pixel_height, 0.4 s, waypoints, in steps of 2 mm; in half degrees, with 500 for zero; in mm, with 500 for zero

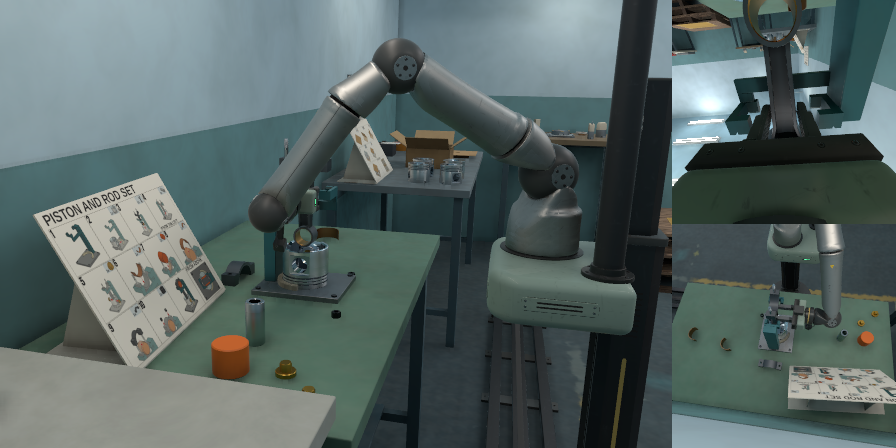R -66 262 1366, 26 0 96, -96 0 26, 37. Camera 1269, 0 24 97, 100 -1 0

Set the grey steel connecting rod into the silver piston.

R304203488501500500464
